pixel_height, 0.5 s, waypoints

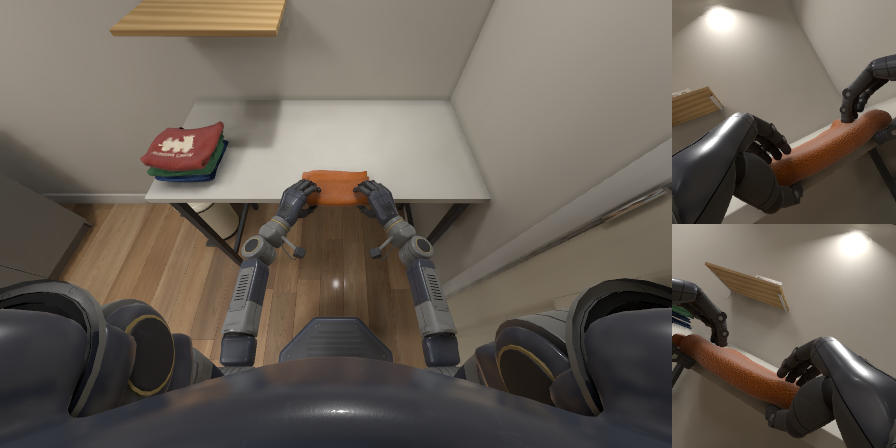R 72 567 422, -50 55 66, -18 -82 55, 37, tips 15 19 124, 21 72 125, 4 70 126, -12 72 122, -28 74 109. L -65 567 423, 50 55 66, -18 82 -55, 38, tips 15 -18 124, 21 -71 125, 4 -72 125, -12 -72 122, -28 -90 109. Base. Head 0 60. Camera 584, 0 87 50, 100 0 0

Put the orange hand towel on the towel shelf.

R358198015500500500484t500507500i500490500m500489499r500491500l500490500 L314198016500500500484t500492500i500509500m500510500r500509500l500500500 E500499
